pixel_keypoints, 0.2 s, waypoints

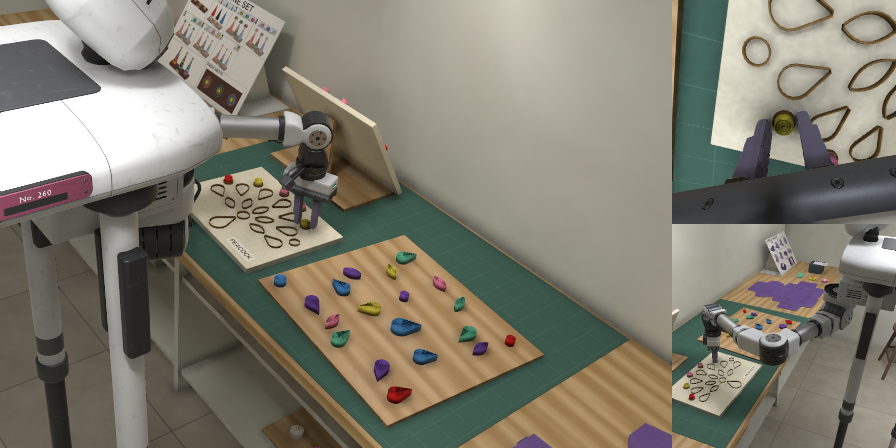R -67 -9 1829, -11 82 55, -91 -31 27, 28. Base. Camera 1843, 11 -83 -55

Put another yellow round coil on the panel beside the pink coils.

R474423500480498499459486500 B500500500
